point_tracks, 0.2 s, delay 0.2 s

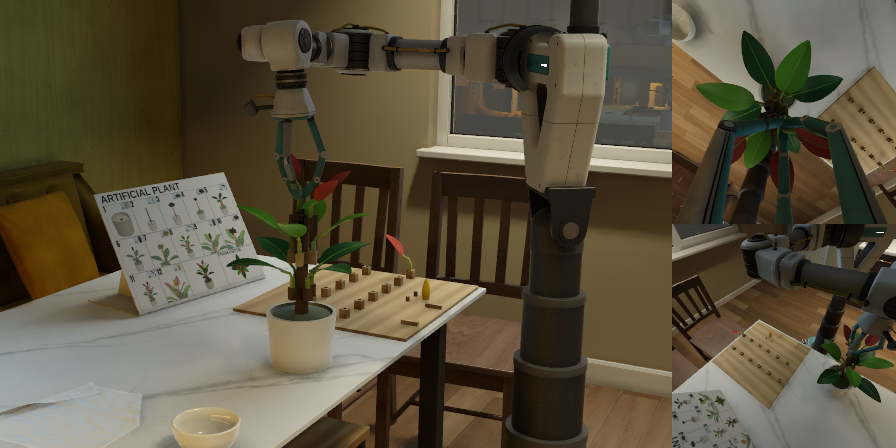R -73 -61 1889, 6 98 19, 29 -20 94, 2, tips 0 -8 199, 5 3 199, -8 4 199. Base. Camera 698, 1 -98 -22
0: (293.6, 130.3, 1.866)
1: (295.8, 192.9, 1.878)
2: (299.6, 190.9, 1.900)
3: (0.000, -0.008, 0.199)
4: (0.005, 0.003, 0.199)
5: (-0.008, 0.004, 0.199)
base: (0.000, 0.000, 0.000)

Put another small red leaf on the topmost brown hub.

0: (293.3, 135.9, 1.869)
1: (295.6, 198.2, 1.882)
2: (298.9, 196.4, 1.901)
3: (0.000, -0.003, 0.198)
4: (0.001, 0.001, 0.197)
5: (0.000, -0.003, 0.195)
